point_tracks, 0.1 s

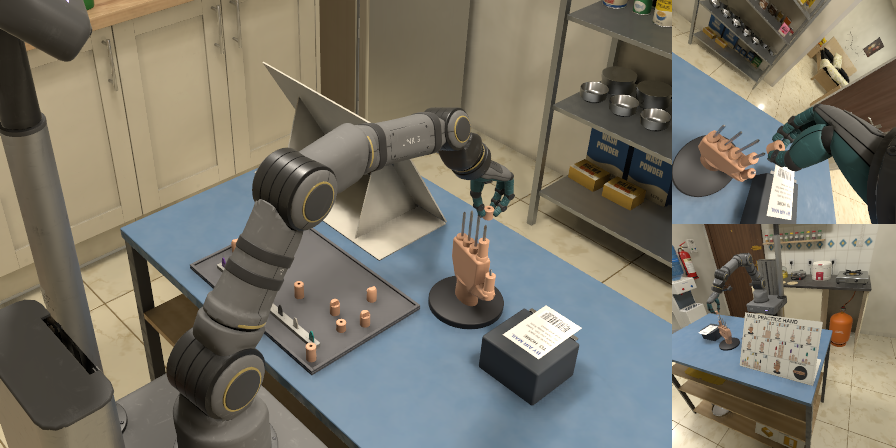R 257 -25 1496, 1 81 59, 92 -24 32, 11, tips 13 27 105, 20 51 106, 6 50 106. Base. Camera 1111, 0 -80 -59
0: (494.9, 147.3, 1.425)
1: (479.8, 210.4, 1.491)
2: (495.6, 206.1, 1.501)
3: (0.013, 0.027, 0.105)
4: (0.020, 0.051, 0.106)
5: (0.006, 0.050, 0.106)
base: (0.000, 0.000, 0.000)

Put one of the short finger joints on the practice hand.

0: (491.2, 151.7, 1.429)
1: (480.9, 213.8, 1.497)
2: (491.2, 210.8, 1.503)
3: (0.013, 0.033, 0.103)
4: (0.019, 0.047, 0.104)
5: (0.005, 0.045, 0.104)
